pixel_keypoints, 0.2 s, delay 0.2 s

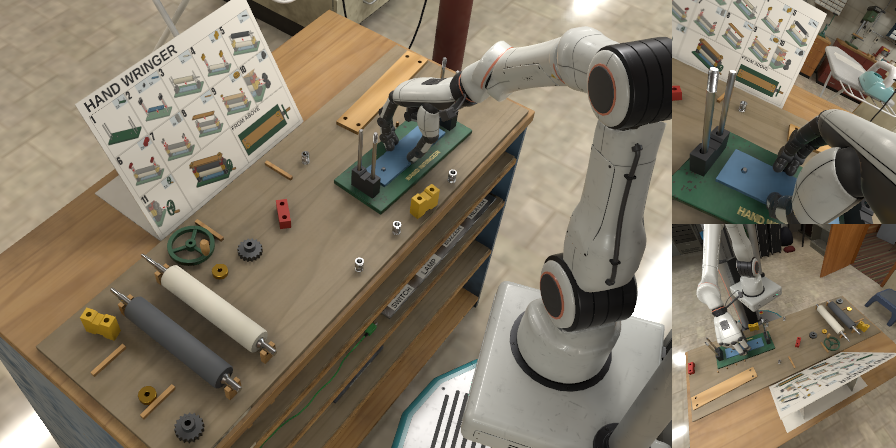R 135 -155 1560, -16 69 70, -71 -58 40, 32, tips 21 41 175, 33 90 176, 9 98 178, -15 61 81, -31 59 73. Camera 1172, 1 -63 -78

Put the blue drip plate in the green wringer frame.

R578298489577384487551357492t500490501i501512502m500503500r501495512l502497512
